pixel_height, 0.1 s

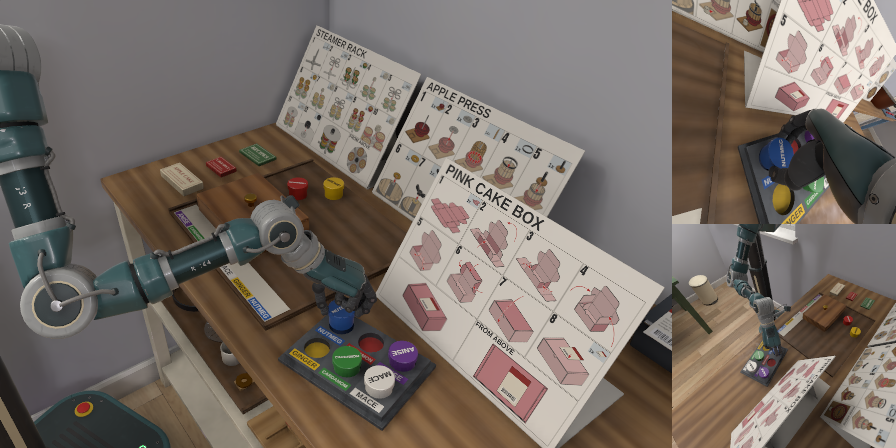R 17 749 749, 1 100 -1, 100 -1 6, 42, tips 15 17 124, 24 74 125, 6 74 125, -10 42 56, -22 42 51. Base. Camera 812, 1 60 80, 100 -1 0

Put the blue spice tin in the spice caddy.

R341307061500500500486t501522496i499489498m500489497r500499501l500500500 B500500500
